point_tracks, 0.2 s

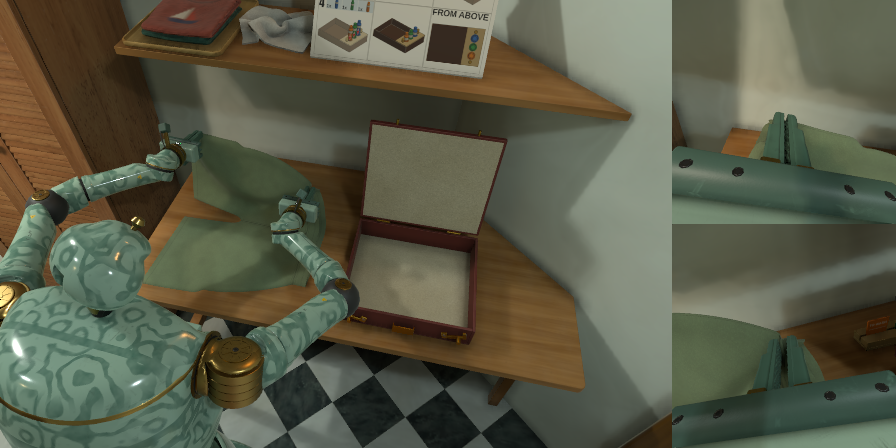R -81 -101 1450, 27 -59 76, 96 22 -17, 9. L -429 -276 1462, 28 -58 77, 96 22 -18, 3. Base. Camera 1184, 1 -66 -75
0: (295.6, 212.5, 1.359)
1: (304.2, 189.1, 1.453)
2: (313.2, 191.1, 1.448)
10: (175.9, 152.0, 1.370)
11: (199.9, 134.7, 1.460)
12: (193.3, 133.3, 1.464)
base: (0.000, 0.000, 0.000)

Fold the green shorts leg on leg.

0: (299.1, 211.2, 1.363)
1: (308.6, 188.2, 1.457)
2: (316.4, 190.0, 1.452)
10: (180.8, 150.0, 1.378)
11: (204.4, 132.9, 1.468)
12: (198.6, 131.7, 1.471)
base: (-0.009, -0.002, 0.013)
